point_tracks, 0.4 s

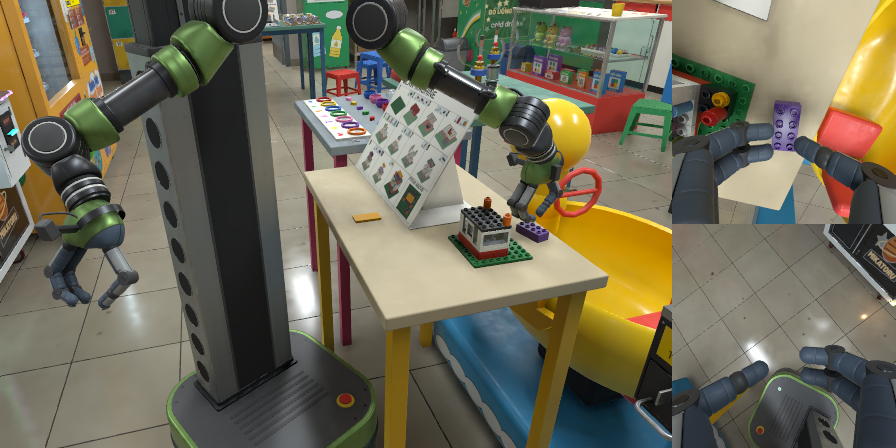R -352 119 711, -6 100 5, -95 -7 30, 30, tips 0 -24 130, 12 23 131, -12 23 131. L 428 -13 1073, 3 89 46, 89 -24 40, 19, tips 0 18 130, 12 -18 131, -12 -17 131. Base. Camera 542, -3 -89 -46
0: (93.2, 222.4, 0.704)
1: (104.3, 307.7, 0.703)
2: (76.5, 303.4, 0.718)
3: (0.000, -0.024, 0.130)
4: (0.012, 0.023, 0.131)
5: (-0.012, 0.023, 0.131)
10: (541.1, 164.9, 1.017)
11: (538.6, 214.8, 1.080)
12: (525.6, 218.9, 1.065)
13: (0.000, 0.018, 0.130)
14: (0.012, -0.018, 0.131)
15: (-0.012, -0.017, 0.131)
base: (0.000, 0.000, 0.000)

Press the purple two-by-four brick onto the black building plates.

0: (93.2, 222.4, 0.704)
1: (104.5, 307.7, 0.703)
2: (76.4, 303.4, 0.718)
10: (540.8, 166.9, 1.019)
11: (538.5, 216.6, 1.082)
12: (525.4, 220.9, 1.066)
14: (0.012, -0.019, 0.131)
